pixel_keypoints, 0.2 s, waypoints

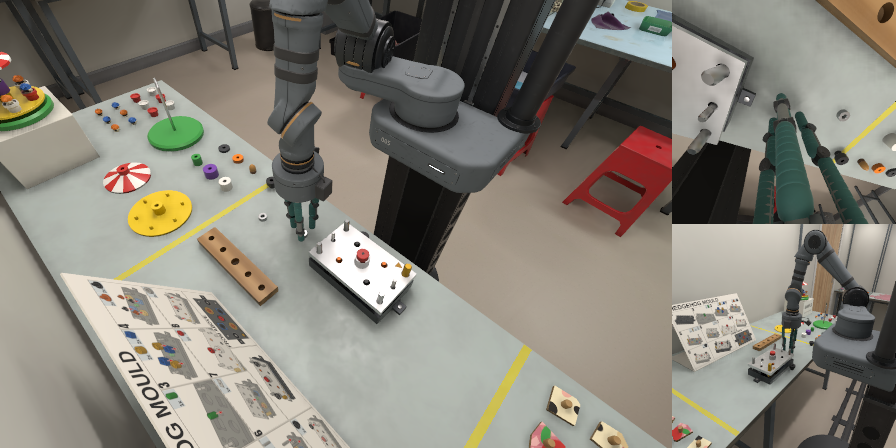R -80 8 795, -4 63 78, -89 34 -31, 35. Base. Camera 657, 3 -63 -78

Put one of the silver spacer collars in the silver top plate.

R463450499476498499455509499
